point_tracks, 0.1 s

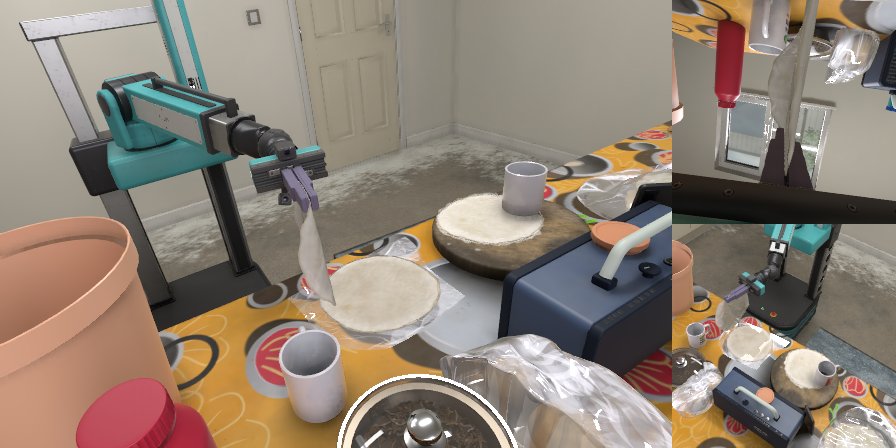R -41 -34 584, 31 45 -84, 94 -26 20, 2. Camera 1246, -12 -86 -50
0: (290.2, 171.8, 0.684)
1: (300.3, 201.8, 0.582)
2: (314.5, 198.1, 0.586)

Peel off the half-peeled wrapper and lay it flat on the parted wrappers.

0: (290.2, 171.8, 0.684)
1: (300.6, 201.7, 0.582)
2: (314.2, 198.2, 0.586)
